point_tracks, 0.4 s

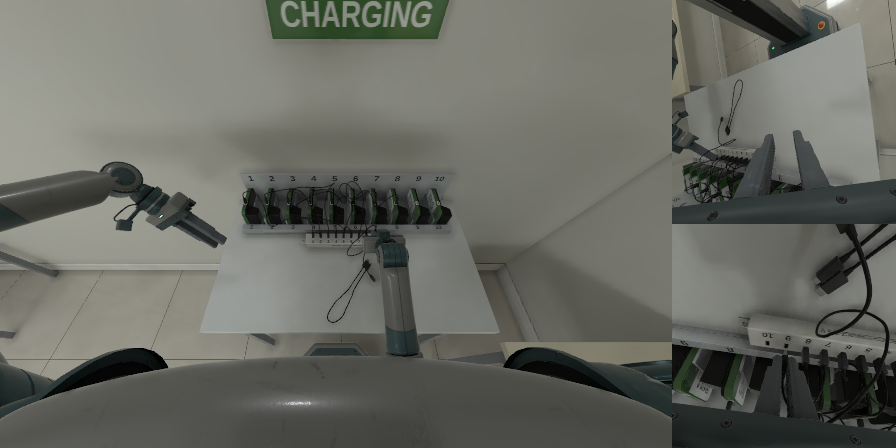R 151 36 859, 0 -20 98, -100 0 0, 8. L -352 51 670, 55 59 60, -83 31 46, 28. Base. Head 0 56. Camera 805, 0 -56 -83
0: (380.9, 241.3, 0.741)
1: (378.3, 232.6, 0.859)
2: (371.0, 232.6, 0.859)
10: (177.5, 215.8, 0.598)
11: (211.7, 242.4, 0.681)
12: (221.3, 238.0, 0.659)
base: (0.000, 0.000, 0.000)
head: (-0.002, 0.977)

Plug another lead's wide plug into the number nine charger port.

0: (380.7, 242.0, 0.744)
1: (377.0, 233.2, 0.862)
2: (371.8, 233.2, 0.862)
10: (177.4, 215.8, 0.598)
11: (211.7, 242.4, 0.681)
12: (221.3, 238.0, 0.660)
